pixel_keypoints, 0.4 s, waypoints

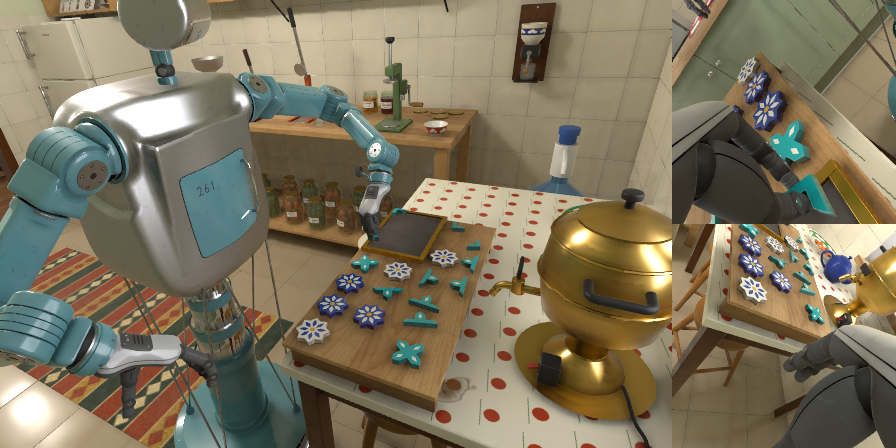R -251 253 611, 8 87 48, 88 -29 39, 96, tips 15 -12 123, 21 106 124, 4 106 125. L 104 29 1115, 20 89 42, 47 -46 75, 0, tips 15 -35 124, 16 -56 126, 7 -45 66. Base. Camera 694, -8 -87 -48

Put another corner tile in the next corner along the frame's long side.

Rt500500500i500500500 L530459507538515508535522502t500493498i501506498m500501500 B500500500
